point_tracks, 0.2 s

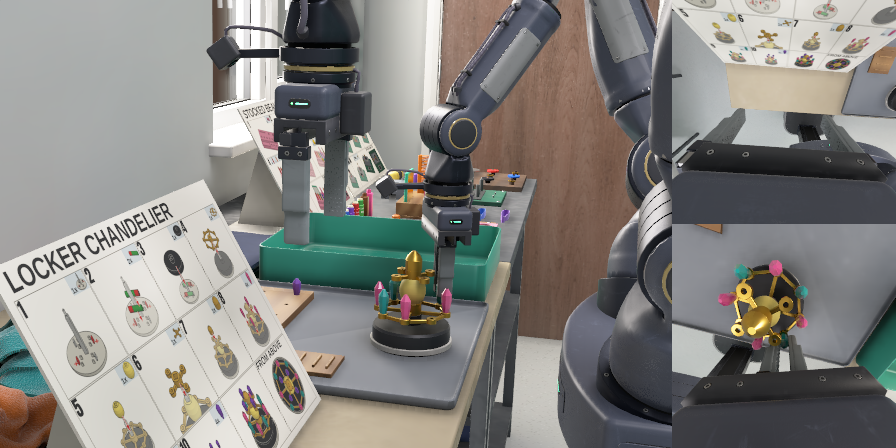R 153 89 1326, -2 98 22, -11 -22 97, 12. L -17 -7 844, -2 97 22, 27 -21 94, 110. Base. Camera 461, 2 -97 -22
0: (445.9, 202.7, 1.300)
1: (444.5, 288.2, 1.311)
2: (439.4, 281.8, 1.342)
10: (318.1, 81.8, 0.817)
11: (335.2, 201.5, 0.905)
12: (293.9, 230.3, 0.782)
base: (0.000, 0.000, 0.000)

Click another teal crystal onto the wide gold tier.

0: (445.8, 205.5, 1.301)
1: (443.5, 289.6, 1.318)
2: (440.3, 285.6, 1.337)
10: (318.0, 81.8, 0.817)
11: (335.1, 201.5, 0.905)
12: (293.8, 230.3, 0.783)
